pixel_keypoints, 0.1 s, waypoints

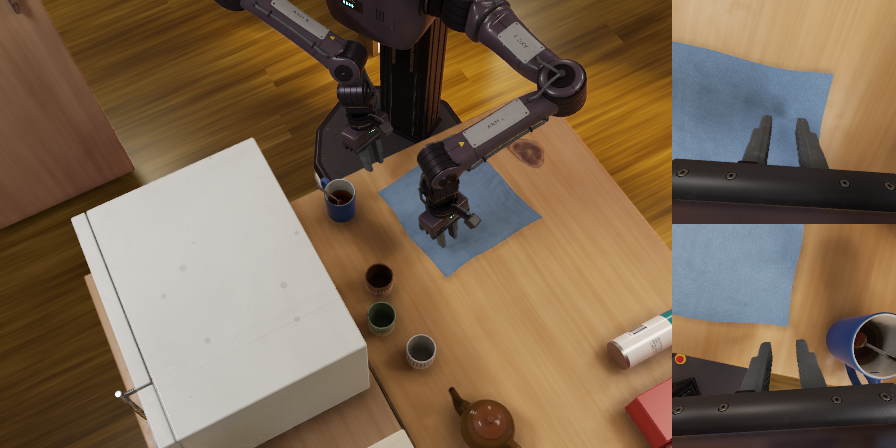R 90 -148 1798, 23 69 69, -72 60 -36, 25. L 258 31 1750, 20 57 80, -77 60 -24, 25. Camera 2353, -6 -46 -89

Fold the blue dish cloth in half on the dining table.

R534369513550424507534434512 L606499490602554488618540487
